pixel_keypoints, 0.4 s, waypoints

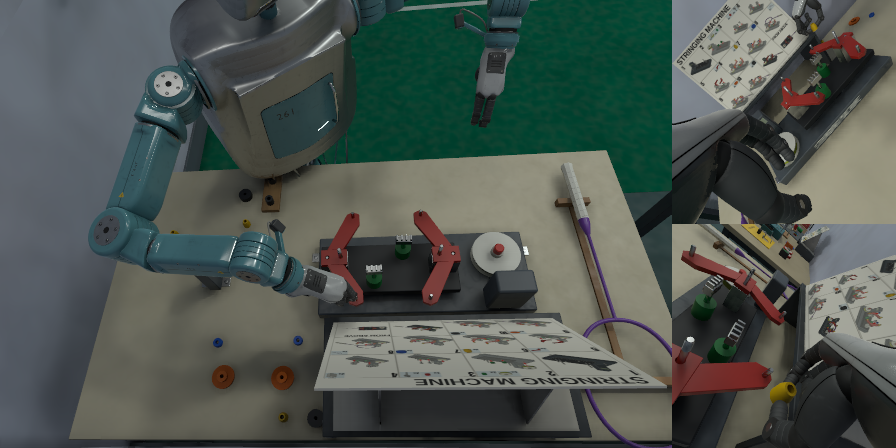R -8 149 824, 11 45 89, 96 18 -21, 6, tips 17 32 106, 18 61 108, 6 45 63. L 317 -251 908, 9 47 88, 15 -88 45, 40, tips 15 -19 124, 24 -74 125, 6 -74 125. Base. Camera 972, -9 -47 -88

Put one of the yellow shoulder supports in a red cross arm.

R512575492512605491521607494t501505498i501494498m500500500 L654266500640314502640348498t500500500i500500500m500500500 B500500500
